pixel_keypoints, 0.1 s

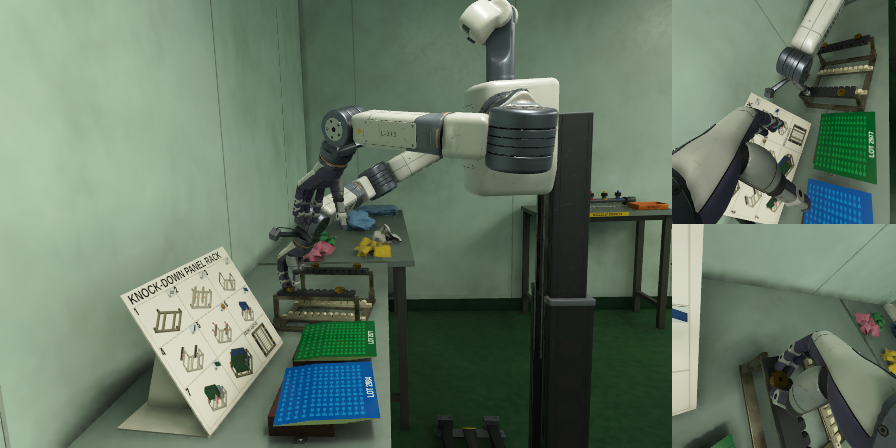R -127 172 1358, 5 99 16, -59 -10 80, 22, tips 14 27 124, 23 64 125, 6 63 125, -10 43 56, -22 42 51. L -20 -5 1036, 4 98 17, 57 11 -81, 96, tips 15 12 123, 21 -106 124, 4 -106 125, -13 -107 122, -28 -104 102. Base. Camera 1336, -5 -99 -16

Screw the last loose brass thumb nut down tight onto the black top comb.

R450527500461590505446589497t500496500i500505500m500506500r500499501l501499501 L487410501 B500500500
